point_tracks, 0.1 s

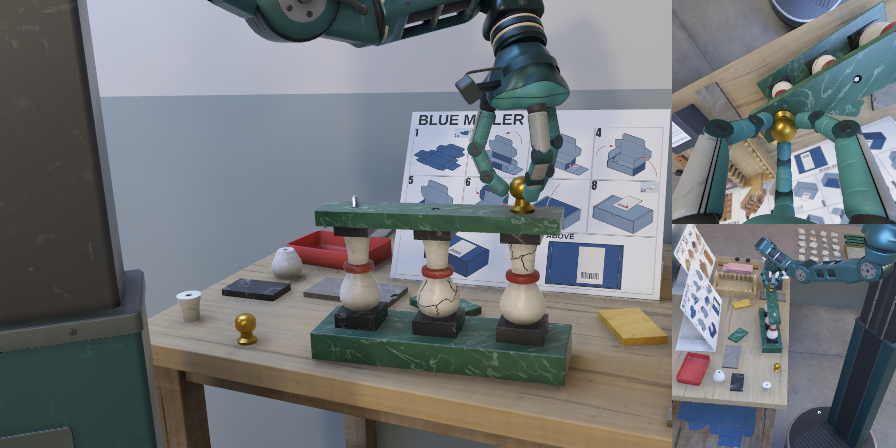R 219 -46 896, 6 96 26, -14 -25 96, 31, tips 0 -24 152, 20 12 152, -21 12 152. Base. Camera 428, -6 -97 -25
0: (522.1, 79.7, 0.865)
1: (530.1, 188.0, 0.872)
2: (513.9, 179.1, 0.921)
3: (0.000, -0.024, 0.152)
4: (0.020, 0.012, 0.152)
5: (-0.021, 0.012, 0.152)
base: (0.000, 0.000, 0.000)

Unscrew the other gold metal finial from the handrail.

0: (521.5, 79.0, 0.864)
1: (523.9, 187.3, 0.873)
2: (519.1, 178.6, 0.918)
3: (0.000, -0.020, 0.150)
4: (0.015, 0.009, 0.150)
5: (-0.016, 0.009, 0.150)
